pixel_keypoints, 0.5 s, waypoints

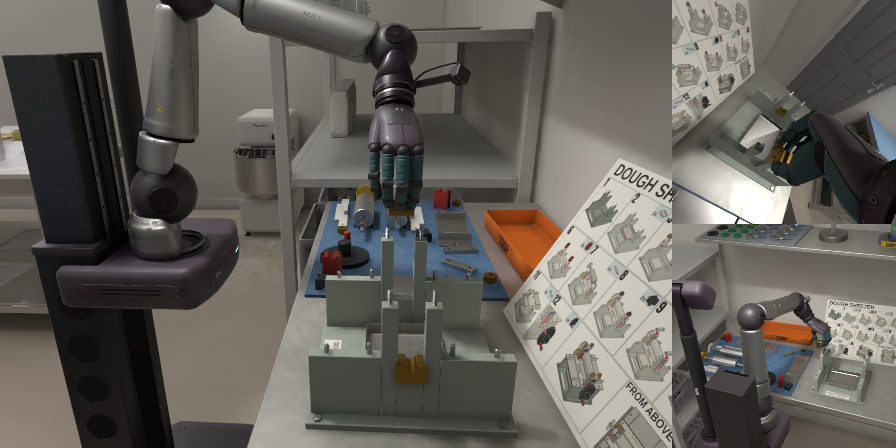R 104 -38 742, 1 94 34, -2 34 -94, 20, tips 15 27 125, 21 63 126, 4 62 125, -12 60 122, -27 59 109. Base. Camera 439, -2 -94 -34

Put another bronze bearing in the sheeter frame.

R574369495571486486573495505t500516496i499490497m500497498r500498500l500500500 B500500500
